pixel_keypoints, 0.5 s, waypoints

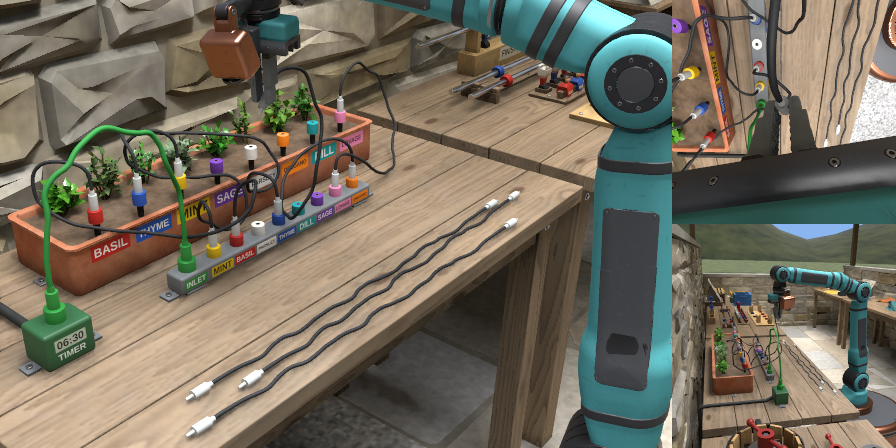R -110 -197 1275, 2 87 50, 90 21 -39, 12. Camera 1527, 1 -89 -46

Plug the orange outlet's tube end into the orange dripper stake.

R428169622437247639447249645
